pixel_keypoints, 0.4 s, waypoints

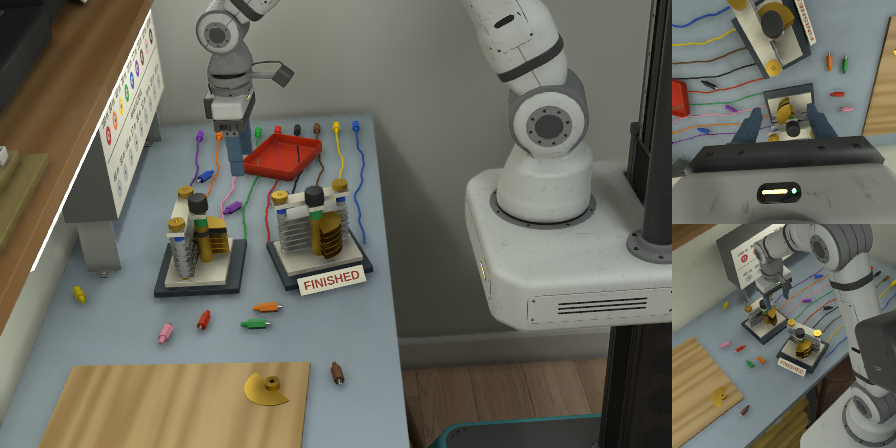R -153 -108 1563, 7 85 52, -10 53 -84, 64. Base. Camera 924, -6 -85 -52

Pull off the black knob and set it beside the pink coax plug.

R345321506359407501354436510 B500500500
